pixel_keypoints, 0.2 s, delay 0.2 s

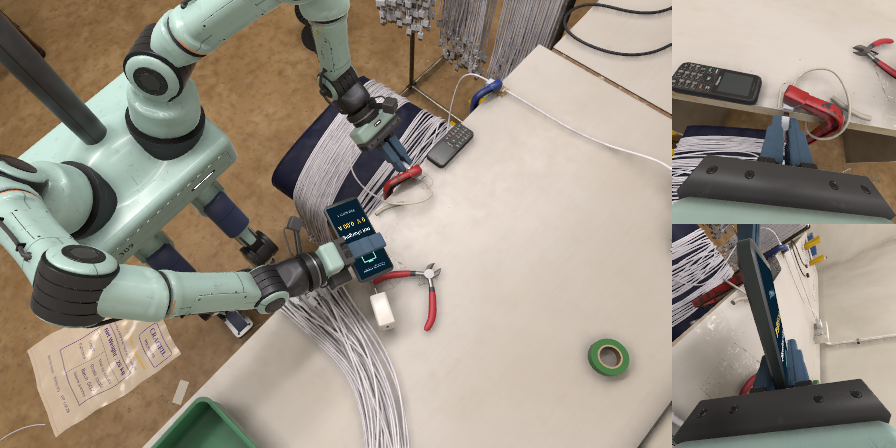R 73 36 965, 85 -33 40, 27 -38 -88, 13. L 142 -130 1115, 62 72 33, -69 69 -21, 10. Camera 986, -12 -39 -91

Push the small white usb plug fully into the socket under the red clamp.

R482563500536530494540525505 L533347497563417498569408496
